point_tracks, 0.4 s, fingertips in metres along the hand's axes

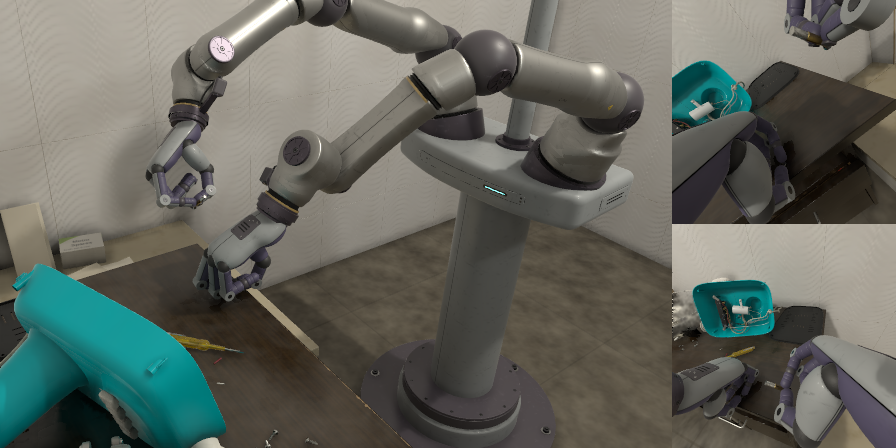R -222 -19 1029, 44 90 5, -76 40 -50, 0, tips 17 42 113, 23 56 114, 6 32 79, -11 28 71. L -160 115 1001, -7 88 47, 82 -22 53, 0, tips 17 -39 113, 24 -60 113, 6 -35 93, -11 -30 84. Camera 1340, 5 -87 -49
0: (162.4, 143.5, 1.023)
1: (202.0, 208.6, 1.034)
2: (191.1, 213.5, 1.024)
3 thumb: (0.017, 0.042, 0.113)
4 index: (0.023, 0.056, 0.114)
5 middle: (0.006, 0.032, 0.079)
6 ring: (-0.011, 0.028, 0.071)
10: (231.5, 229.9, 0.944)
11: (238.0, 295.2, 1.006)
12: (226.3, 298.8, 0.996)
13 thumb: (0.017, -0.039, 0.113)
14 index: (0.024, -0.060, 0.113)
15 middle: (0.006, -0.035, 0.093)
16 ring: (-0.011, -0.030, 0.084)

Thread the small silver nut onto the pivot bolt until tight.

0: (162.4, 143.5, 1.023)
1: (201.9, 208.6, 1.034)
2: (191.0, 213.5, 1.024)
3 thumb: (0.018, 0.050, 0.108)
4 index: (0.023, 0.051, 0.111)
5 middle: (0.005, 0.032, 0.079)
6 ring: (-0.011, 0.028, 0.070)
10: (231.3, 229.2, 0.943)
11: (237.8, 294.7, 1.006)
12: (226.2, 298.3, 0.995)
13 thumb: (0.018, -0.042, 0.111)
14 index: (0.024, -0.057, 0.113)
15 middle: (0.005, -0.032, 0.086)
16 ring: (-0.011, -0.028, 0.075)
